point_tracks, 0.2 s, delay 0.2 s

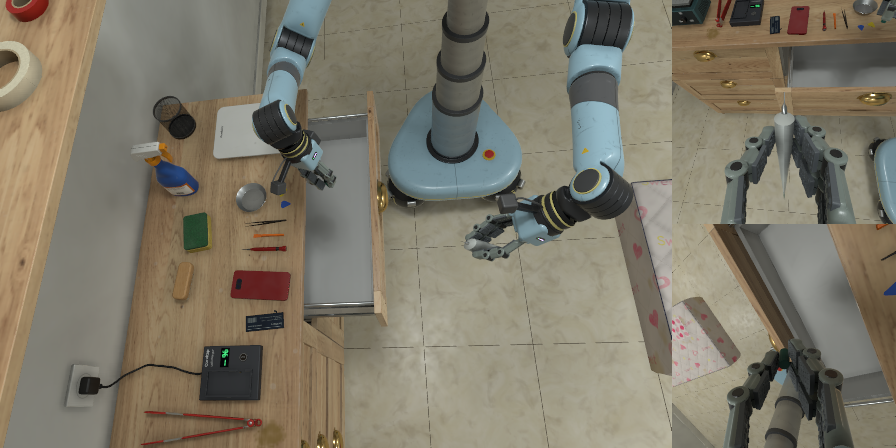R -19 -97 1063, 42 41 81, -80 -26 55, 10. L 262 43 859, -58 40 71, -1 -87 49, 17. Camera 1878, -17 -36 -92
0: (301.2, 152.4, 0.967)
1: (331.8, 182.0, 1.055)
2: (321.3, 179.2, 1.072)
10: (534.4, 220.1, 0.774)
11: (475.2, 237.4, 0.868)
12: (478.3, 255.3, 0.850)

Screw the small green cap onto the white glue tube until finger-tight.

0: (319.1, 164.4, 0.902)
1: (358.7, 194.9, 0.974)
2: (349.1, 193.7, 0.993)
10: (534.5, 220.1, 0.775)
11: (475.4, 238.0, 0.868)
12: (478.2, 254.5, 0.851)
